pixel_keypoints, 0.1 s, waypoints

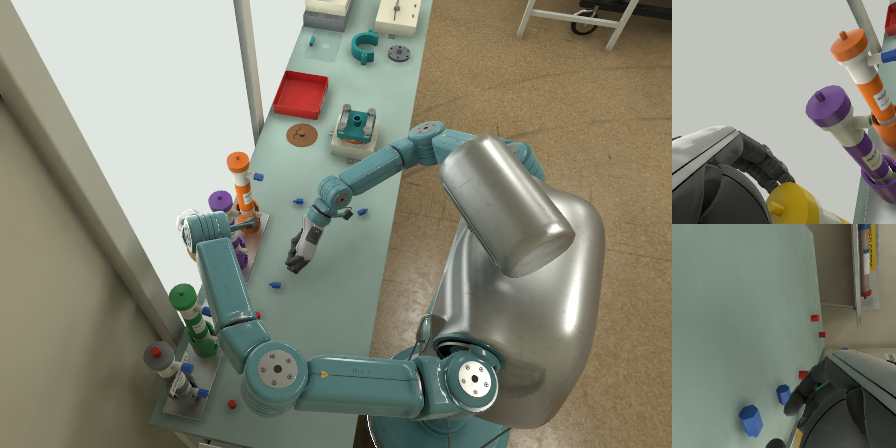R -124 89 1404, -63 38 68, -10 83 -55, 14, tips 17 26 106, 17 68 107, 6 43 74. L -282 46 1128, -3 55 84, 65 65 -40, 43, tips 9 -18 124, 22 -74 125, 5 -77 125. Base. Camera 1254, 3 -55 -83

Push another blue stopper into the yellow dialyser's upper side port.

R480525501453539503451559500t500500500i500500500m500500499 L355483500373542502360520497t502465489i499522494m500515496 B500500500
